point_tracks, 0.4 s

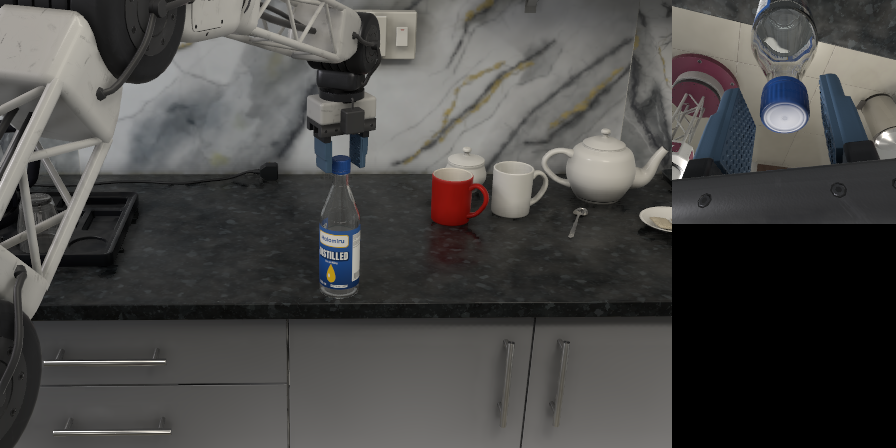R 8 -101 1452, -1 91 41, 90 -17 41, 47. Camera 723, 1 -92 -40
0: (340.9, 84.7, 1.404)
1: (320.6, 161.8, 1.439)
2: (358.8, 155.8, 1.466)

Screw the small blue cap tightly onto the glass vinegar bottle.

0: (340.9, 80.9, 1.401)
1: (318.0, 158.6, 1.434)
2: (361.3, 151.8, 1.466)
